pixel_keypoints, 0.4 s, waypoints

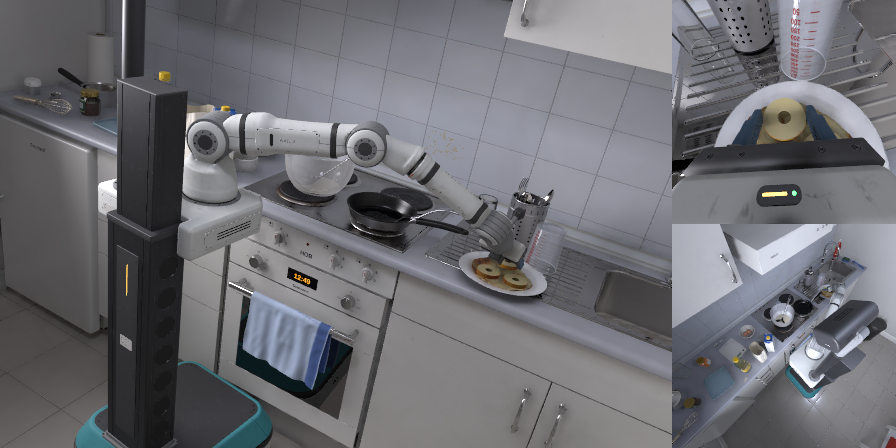R 477 98 1700, 39 40 83, 74 40 -54, 62. Base. Camera 771, 16 -89 -42

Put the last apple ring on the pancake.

R661536504653549506684571501 B500500500
